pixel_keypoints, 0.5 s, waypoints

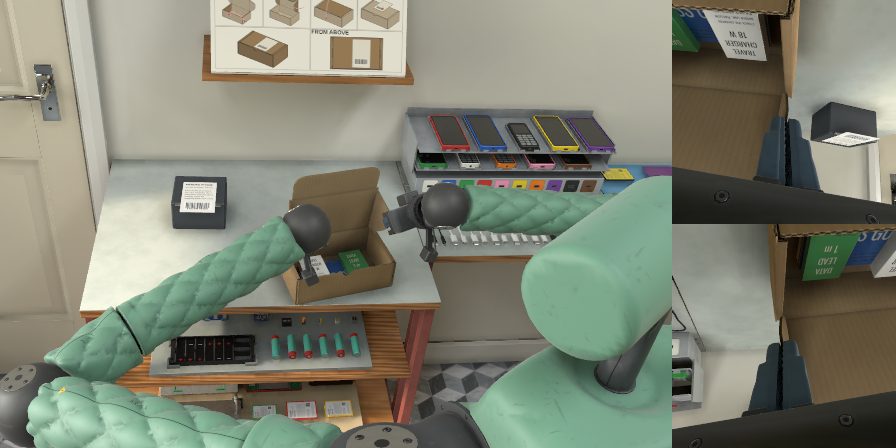R 114 -6 1536, -42 13 90, -85 29 -44, 2. L -92 28 1465, -19 9 98, -98 0 -20, 2. Base. Camera 1062, 8 -79 -61

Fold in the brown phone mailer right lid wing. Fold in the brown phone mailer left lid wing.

R573536497552516498545518501 L483561512459542505466540506 B500500500
